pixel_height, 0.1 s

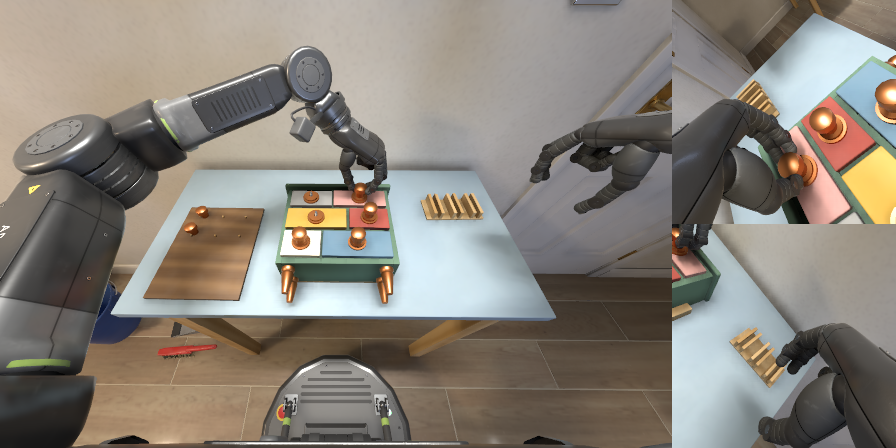R 343 239 248, 0 100 0, -33 0 94, 55, tips 15 12 125, 24 81 125, 6 82 125, -10 40 66, -22 39 59. L 52 333 354, 0 100 0, -99 0 15, 18, tips 16 -30 124, 24 -64 125, 6 -63 125, -10 -42 56, -22 -42 51. Base. Head 0 46. Camera 470, 0 80 60, 100 0 0

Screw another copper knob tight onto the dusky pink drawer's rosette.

R561188229500500500501t500499500i500500500m500500500r500500500l500501500 L360185136500546500485t503465484i497519493m499515493r500500500l500500500 B500500500
